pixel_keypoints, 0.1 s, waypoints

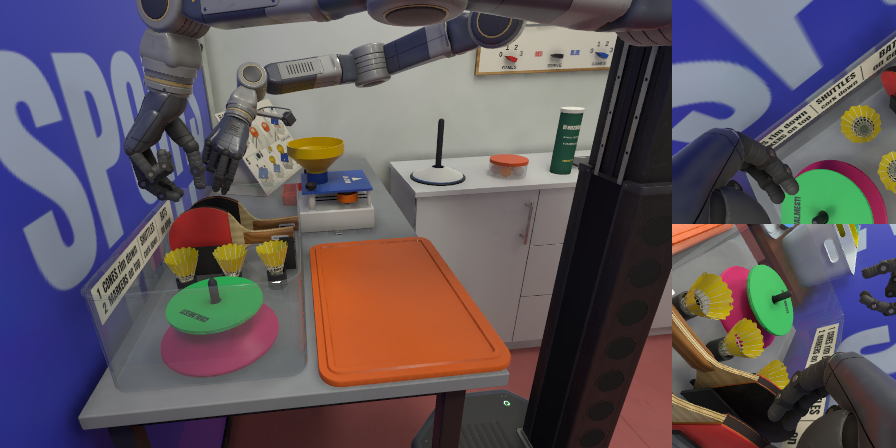R -242 -84 838, -39 86 34, 9 40 -91, 19, tips 15 30 125, 24 63 125, 6 64 126, -10 39 65, -22 39 60. L -224 -57 588, 38 83 41, 92 -38 -7, 23, tips 15 -28 125, 23 -66 126, 6 -67 125, -10 -40 66, -21 -39 60. Base. Camera 435, -3 -91 -40

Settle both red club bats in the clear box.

R404361502388437497385443504t500500500i500500500m500500500l500501499 L304328501364432500336451501t500500500i500500500m500500500r500500500l500500500 B500500500
